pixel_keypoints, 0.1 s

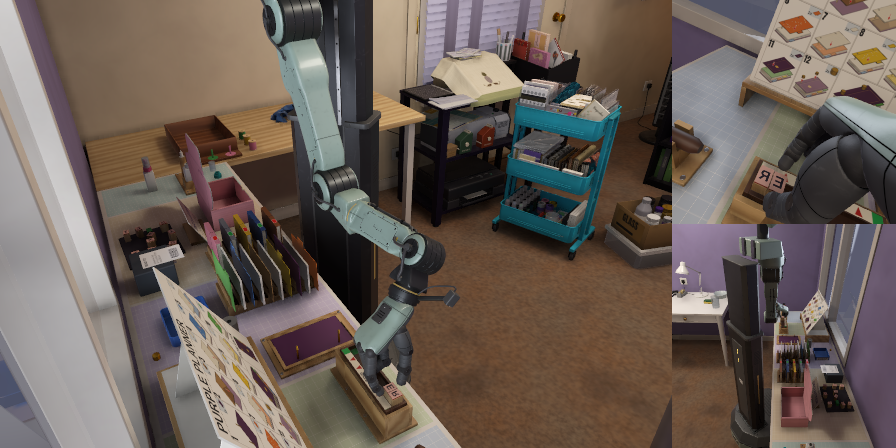R 105 312 987, 16 94 29, -89 27 -37, 17, tips 20 31 148, 20 80 150, 9 53 77, -13 51 69. Base. Camera 888, -4 -85 -52

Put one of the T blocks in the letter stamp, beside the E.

R543645492560719494541732492t500500500i500501500m500499508r500499507
